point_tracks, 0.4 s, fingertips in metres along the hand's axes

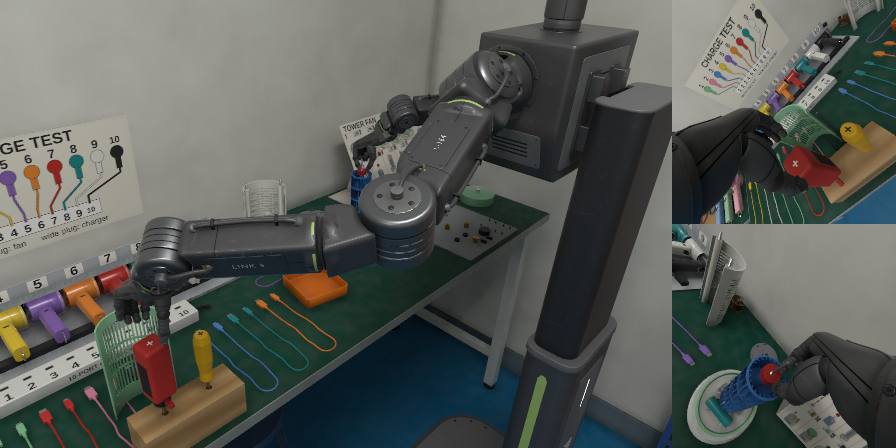R 77 -155 1458, -3 88 48, -84 -29 47, 2, tips 12 29 103, 14 49 104, 5 37 59, -9 34 52, -18 34 47. L -282 157 804, -8 91 42, 67 36 -65, 61, tips 13 -3 104, 18 -76 105, 4 -76 106, -10 -76 102, -23 -75 92. Base. Camera 1582, 2 -88 -48
0: (365.1, 125.9, 1.400)
1: (365.8, 168.4, 1.453)
2: (359.1, 166.5, 1.463)
3 thumb: (0.012, 0.029, 0.103)
4 index: (0.014, 0.049, 0.104)
5 middle: (0.005, 0.037, 0.059)
6 ring: (-0.009, 0.034, 0.052)
7 little: (-0.018, 0.034, 0.047)
10: (146.2, 256.3, 0.754)
11: (163.6, 338.2, 0.777)
12: (140.6, 312.6, 0.830)
13 thumb: (0.013, -0.003, 0.104)
14 index: (0.018, -0.076, 0.105)
15 middle: (0.004, -0.076, 0.106)
16 ring: (-0.010, -0.076, 0.102)
17 little: (-0.023, -0.075, 0.092)
base: (0.000, 0.000, 0.000)

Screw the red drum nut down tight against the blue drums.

0: (364.7, 126.2, 1.399)
1: (367.9, 169.4, 1.448)
2: (356.2, 166.1, 1.465)
3 thumb: (0.014, 0.018, 0.104)
4 index: (0.014, 0.059, 0.105)
5 middle: (0.005, 0.037, 0.058)
7 little: (-0.017, 0.034, 0.046)
10: (145.7, 256.8, 0.754)
11: (163.1, 338.6, 0.777)
12: (140.2, 313.0, 0.830)
13 thumb: (0.013, -0.002, 0.105)
14 index: (0.018, -0.076, 0.106)
15 middle: (0.004, -0.077, 0.106)
16 ring: (-0.010, -0.077, 0.102)
17 little: (-0.023, -0.077, 0.091)
